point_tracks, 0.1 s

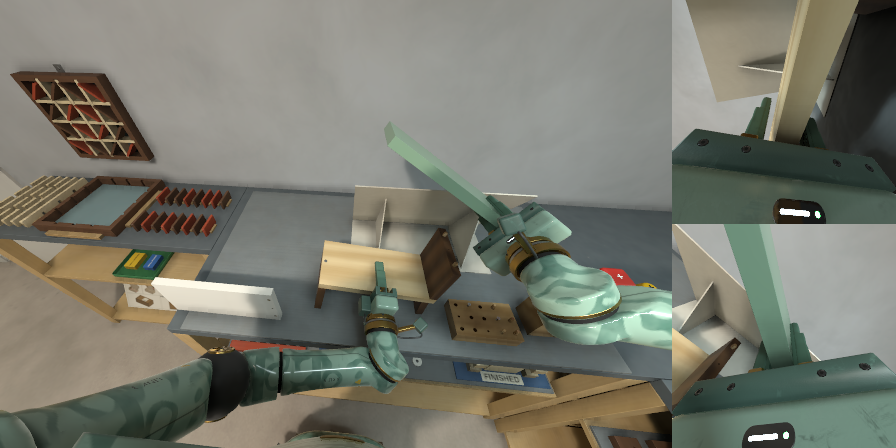R 284 -31 453, 0 -60 80, 54 -67 -50, 18. L 102 120 607, 5 -72 69, -16 68 72, 36. Base. Head 5 46. Camera 626, 0 -70 -72
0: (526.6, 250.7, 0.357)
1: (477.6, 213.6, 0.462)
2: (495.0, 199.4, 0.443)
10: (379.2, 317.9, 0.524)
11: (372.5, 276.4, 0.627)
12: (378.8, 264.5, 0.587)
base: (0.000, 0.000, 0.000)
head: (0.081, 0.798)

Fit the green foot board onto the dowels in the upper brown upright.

0: (497.6, 269.3, 0.383)
1: (461.6, 223.6, 0.479)
2: (468.9, 216.4, 0.467)
10: (379.1, 317.9, 0.524)
11: (372.5, 276.5, 0.627)
12: (378.8, 264.6, 0.587)
